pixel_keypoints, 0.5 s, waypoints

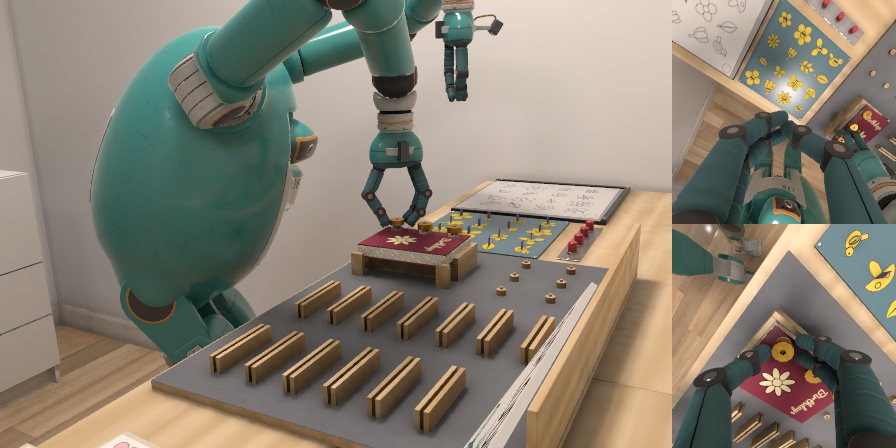R 105 -13 1126, 4 97 25, 97 -10 21, 26, tips 0 -23 145, 12 21 146, -12 21 147. L 233 -251 1258, 5 96 26, 1 26 -96, 0, tips 0 5 144, 12 -4 147, -12 -4 147. Base. Camera 375, -5 -96 -26

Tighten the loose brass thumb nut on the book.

R559383499559493482561483517t500500500i500500500m500501500 L620205500t500499499i500503499m500503499
